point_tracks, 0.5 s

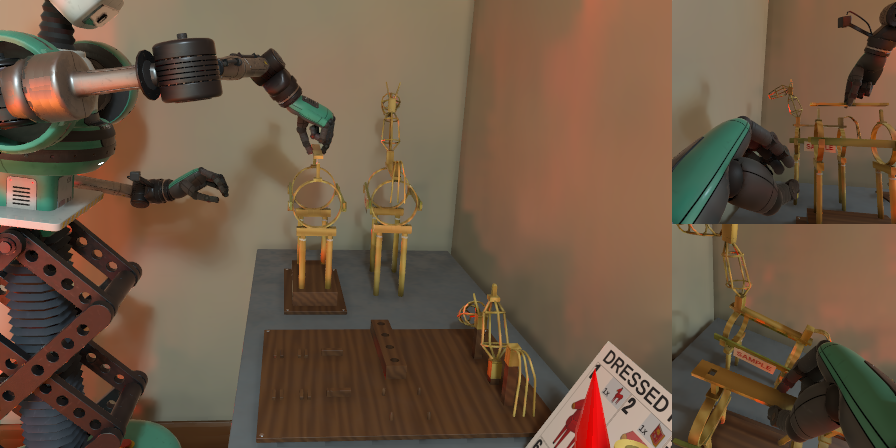R -42 -172 1330, 0 84 55, 100 -1 2, 7, tips 15 30 124, 16 60 125, 6 44 64, -10 41 57, -20 38 54. L -303 -77 1493, 82 48 -32, -56 80 -22, 13, tips 15 -33 124, 21 -61 125, 4 -61 125, -12 -62 122, -28 -63 109. Base. Camera 524, 4 -96 -26
0: (315.7, 97.6, 1.264)
1: (310.6, 147.8, 1.329)
2: (322.4, 147.7, 1.330)
3: (0.015, 0.030, 0.124)
4: (0.016, 0.060, 0.125)
5: (0.006, 0.044, 0.064)
6: (-0.010, 0.041, 0.057)
7: (-0.020, 0.038, 0.054)
10: (182.8, 172.0, 1.531)
11: (213.1, 198.3, 1.489)
12: (220.9, 188.1, 1.497)
13: (0.015, -0.033, 0.124)
14: (0.021, -0.061, 0.125)
15: (0.004, -0.061, 0.125)
16: (-0.012, -0.062, 0.122)
17: (-0.028, -0.063, 0.109)
base: (0.000, 0.000, 0.000)

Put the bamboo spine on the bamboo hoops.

0: (317.0, 100.5, 1.259)
1: (311.8, 150.1, 1.326)
2: (320.6, 150.2, 1.327)
3: (0.016, 0.045, 0.120)
4: (0.018, 0.046, 0.121)
6: (-0.010, 0.042, 0.056)
10: (182.7, 171.9, 1.531)
11: (213.0, 198.3, 1.489)
12: (220.9, 188.1, 1.497)
13: (0.015, -0.032, 0.124)
15: (0.004, -0.061, 0.124)
16: (-0.012, -0.061, 0.122)
